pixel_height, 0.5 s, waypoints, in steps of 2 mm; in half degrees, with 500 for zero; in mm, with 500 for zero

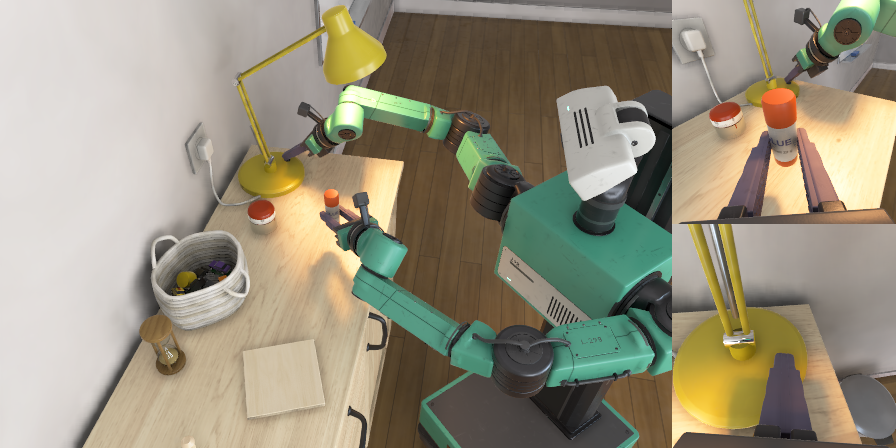R -160 880 1147, -69 64 34, 44 0 90, 0. L -42 827 869, -43 34 84, 89 0 45, 28. Camera 1717, -3 70 71, 100 4 0

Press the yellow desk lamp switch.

R292145436500500500501 L331213445500500500490
